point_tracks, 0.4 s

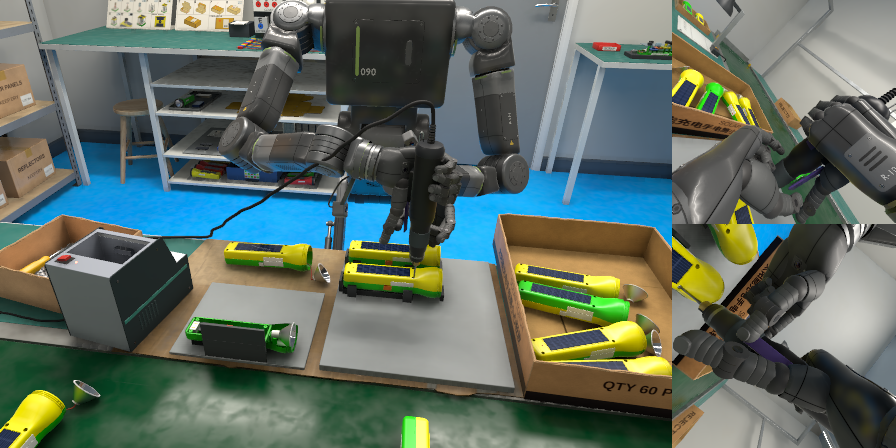R 180 -31 744, 54 49 -69, 83 -17 53, 17, tips 122 2 33, 20 36 83, 5 31 82, -14 34 81, -27 33 82. L 140 10 830, -47 48 -75, -88 -24 40, 40, tips 15 -11 124, 15 -87 126, 7 -44 74, -10 -40 66, -21 -39 59. Camera 1322, 1 -87 -50
0: (404.0, 170.0, 0.827)
1: (445.6, 204.5, 0.734)
2: (462.6, 200.8, 0.753)
3: (0.122, 0.002, 0.033)
4: (0.020, 0.036, 0.083)
5: (0.005, 0.031, 0.082)
6: (-0.014, 0.034, 0.081)
7: (-0.027, 0.033, 0.082)
10: (439.9, 198.0, 0.919)
11: (401.5, 224.8, 0.842)
12: (435.1, 233.6, 0.818)
13: (0.015, -0.011, 0.124)
14: (0.015, -0.087, 0.126)
15: (0.007, -0.044, 0.074)
16: (-0.010, -0.040, 0.066)
17: (-0.021, -0.039, 0.059)

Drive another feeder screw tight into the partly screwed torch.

0: (403.0, 175.6, 0.832)
1: (444.9, 209.8, 0.740)
2: (460.8, 206.3, 0.758)
3: (0.122, 0.003, 0.028)
4: (0.020, 0.034, 0.076)
5: (0.005, 0.030, 0.077)
6: (-0.014, 0.035, 0.076)
7: (-0.027, 0.032, 0.077)
10: (440.2, 197.8, 0.919)
11: (403.6, 225.1, 0.840)
12: (433.4, 232.9, 0.819)
13: (0.015, -0.015, 0.124)
14: (0.015, -0.082, 0.126)
15: (0.007, -0.044, 0.073)
